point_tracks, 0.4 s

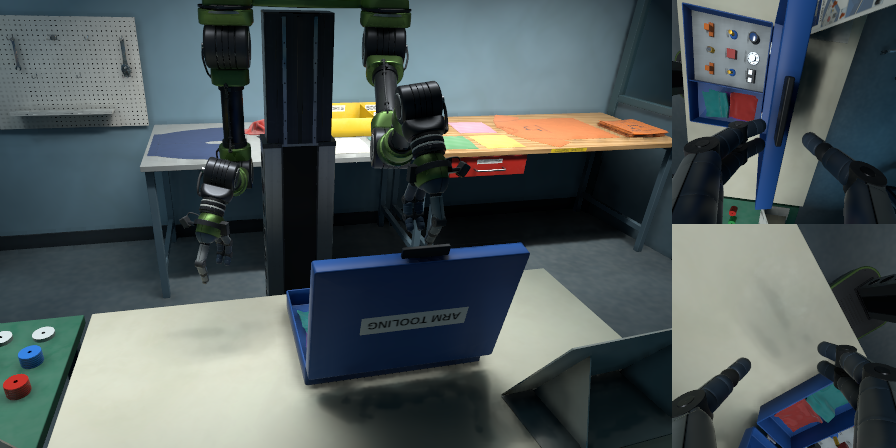R -303 110 1250, -3 90 44, 28 -42 86, 72, tips 0 -45 145, 12 44 146, -12 44 147. L 165 11 954, -3 90 44, 31 43 -85, 39, tips 0 29 146, 12 -28 147, -12 -28 147. Base. Camera 864, 3 -90 -44
0: (209.6, 224.0, 1.196)
1: (204.1, 276.5, 1.210)
2: (222.4, 258.2, 1.289)
3: (0.000, -0.045, 0.145)
4: (0.012, 0.044, 0.146)
5: (-0.012, 0.044, 0.147)
10: (428.8, 169.1, 0.901)
11: (428.8, 235.6, 0.929)
12: (414.6, 222.0, 0.979)
13: (0.000, 0.029, 0.146)
14: (0.012, -0.028, 0.147)
15: (-0.012, -0.028, 0.147)
base: (0.000, 0.000, 0.000)

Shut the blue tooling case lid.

0: (209.7, 224.1, 1.196)
1: (204.1, 276.6, 1.210)
2: (222.4, 258.2, 1.290)
10: (428.0, 173.4, 0.906)
11: (426.8, 238.3, 0.938)
12: (415.0, 226.8, 0.980)
13: (0.000, 0.024, 0.146)
14: (0.012, -0.023, 0.147)
15: (-0.012, -0.023, 0.147)
